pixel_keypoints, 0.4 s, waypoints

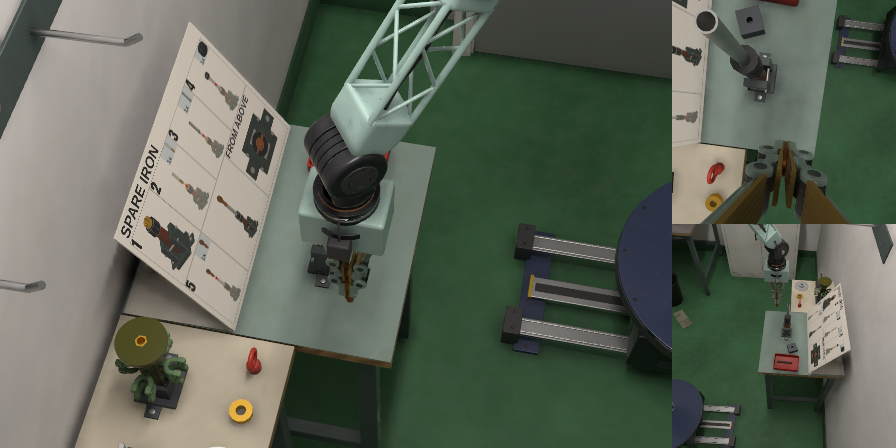R 21 87 1709, 3 52 86, 97 18 -14, 2. Camera 1675, -4 -51 -86

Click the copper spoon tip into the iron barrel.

R501427429498494434510497434
